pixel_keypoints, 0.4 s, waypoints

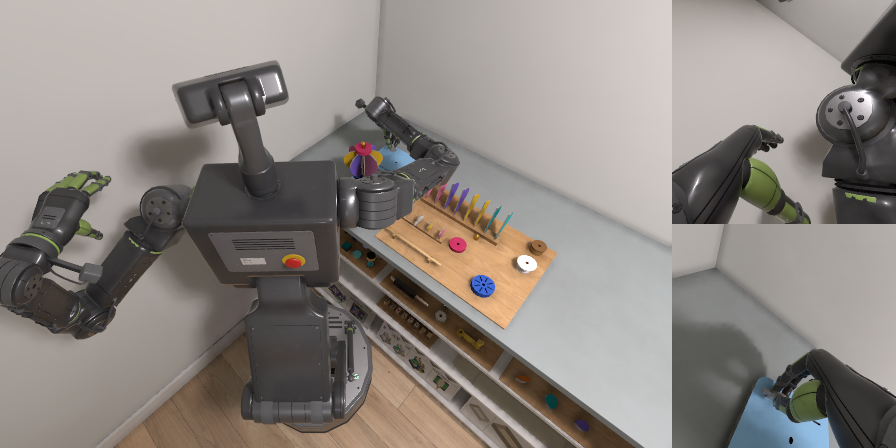R 212 -303 1281, 5 65 76, 75 -53 40, 0, tips 15 38 125, 24 53 125, 6 55 125, -10 41 63, -22 39 56. L -483 -34 693, -11 -10 99, -15 99 8, 96, tips 15 12 123, 21 -106 124, 4 -106 125, -13 -107 122, -28 -104 102. Base. Camera 879, -4 -61 -79

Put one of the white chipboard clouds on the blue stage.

R556339506554382506555381503t500503498i499498499m500498499r500499500l500500500 L224479500 B500500500
